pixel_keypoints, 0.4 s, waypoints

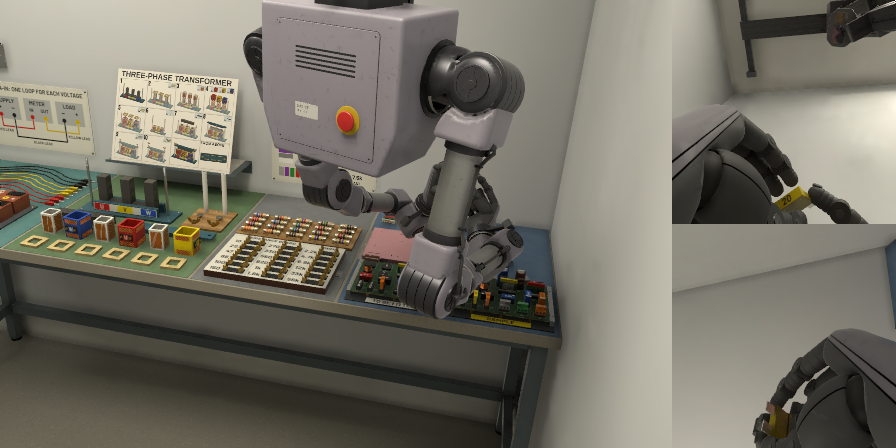R 321 -104 1524, -37 -90 23, 60 -4 80, 12, tips 14 28 124, 22 65 126, 5 45 63, -12 43 56, -28 40 51. L 308 -113 1537, 68 -3 -73, 13 99 8, 21, tips 15 -29 124, 22 -64 126, 5 -65 125, -11 -40 66, -27 -37 60. Base. Camera 844, 3 -91 -42

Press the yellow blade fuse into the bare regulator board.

R657501500633432503637432497t502512497i499488496m500500500r500500500l500500500 L589433500629438500627417500t500495500i499506499m500505500r500500500l500500500 B500500500
